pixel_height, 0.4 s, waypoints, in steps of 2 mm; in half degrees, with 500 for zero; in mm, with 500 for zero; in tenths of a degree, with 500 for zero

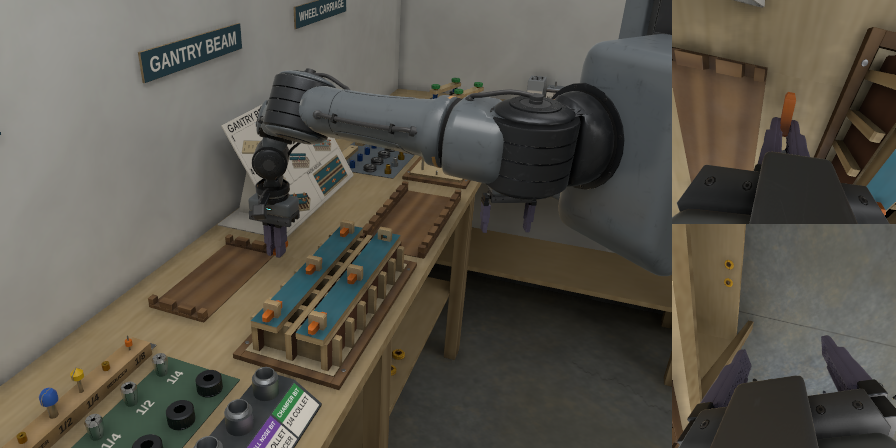R 409 696 1331, 0 100 0, 100 0 0, 94. L -135 650 1144, 0 100 0, 92 1 -39, 11. Base. Camera 1551, 0 46 89, 100 1 0

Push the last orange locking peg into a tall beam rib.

R504225427 L333229485500501499489 B500500500
